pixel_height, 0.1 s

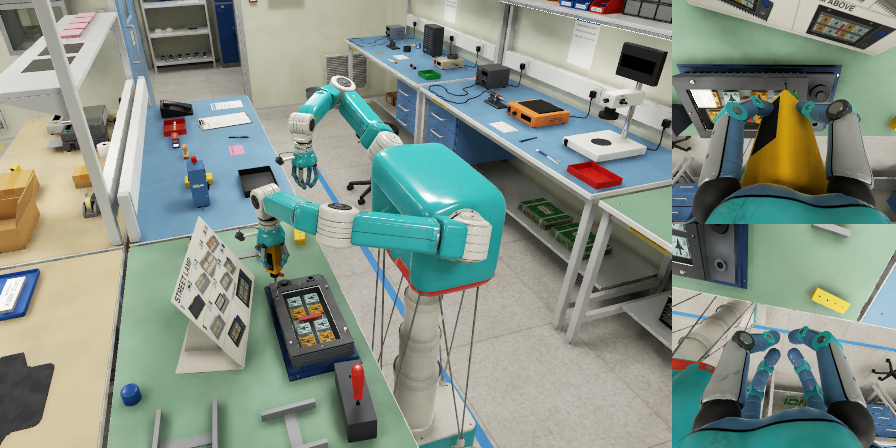R -122 761 1485, 0 100 0, 30 0 95, 17, tips 0 -15 123, 16 0 123, 0 15 123, -15 0 123. L -206 856 1175, 0 100 0, -88 0 47, 35, tips 0 26 122, 24 0 122, 0 -22 122, -24 0 122. Base. Camera 1071, -1 53 85, 100 3 0

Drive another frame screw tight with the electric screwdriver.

R305183310500500500501i500500499m500500500r500500500 L273259220499500500485t500473485i460494469m496540471r540494471 B500500500
